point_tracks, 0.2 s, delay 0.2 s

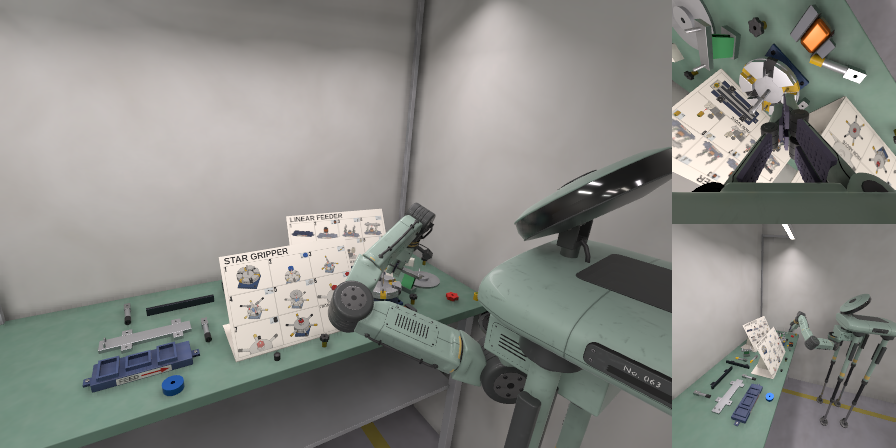R 194 155 1212, -19 70 69, -37 60 -71, 0. Base. Camera 1580, 3 -94 -33
0: (404.5, 245.5, 1.130)
1: (393.7, 267.1, 1.219)
2: (392.2, 271.2, 1.205)
base: (0.000, 0.000, 0.000)

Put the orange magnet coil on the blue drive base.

0: (403.2, 249.8, 1.127)
1: (393.1, 272.7, 1.212)
2: (391.7, 276.7, 1.197)
